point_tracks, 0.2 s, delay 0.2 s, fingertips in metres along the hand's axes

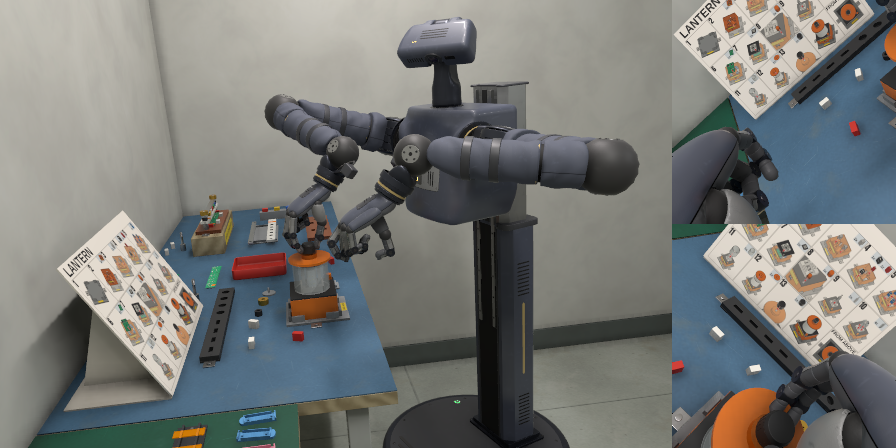R -62 47 1342, 10 96 25, -95 16 -25, 22, tips 14 30 124, 24 68 125, 6 66 125, -10 42 56, -22 42 51. L 51 72 1111, 9 96 26, 100 -8 -2, 30, tips 16 -16 107, 16 -78 107, 6 -44 74, -10 -41 66, -21 -39 60. Base. Camera 555, -9 -96 -26
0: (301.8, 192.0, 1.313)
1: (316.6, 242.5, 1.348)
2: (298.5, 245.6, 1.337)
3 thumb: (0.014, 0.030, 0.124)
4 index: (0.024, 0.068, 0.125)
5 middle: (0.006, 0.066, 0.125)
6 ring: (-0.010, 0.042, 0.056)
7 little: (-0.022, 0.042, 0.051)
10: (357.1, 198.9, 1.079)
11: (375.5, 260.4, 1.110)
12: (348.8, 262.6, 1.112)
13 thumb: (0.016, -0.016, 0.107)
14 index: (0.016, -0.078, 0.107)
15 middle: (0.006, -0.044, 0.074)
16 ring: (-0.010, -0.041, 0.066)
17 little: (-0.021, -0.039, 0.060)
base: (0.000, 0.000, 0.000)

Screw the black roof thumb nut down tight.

0: (302.1, 192.4, 1.310)
1: (313.3, 243.8, 1.341)
2: (301.3, 244.8, 1.342)
3 thumb: (0.017, 0.045, 0.120)
4 index: (0.023, 0.062, 0.124)
5 middle: (0.006, 0.061, 0.123)
6 ring: (-0.011, 0.043, 0.056)
10: (356.8, 199.4, 1.079)
11: (375.1, 260.8, 1.110)
12: (348.7, 263.0, 1.111)
13 thumb: (0.016, -0.015, 0.107)
15 middle: (0.006, -0.044, 0.073)
16 ring: (-0.010, -0.041, 0.065)
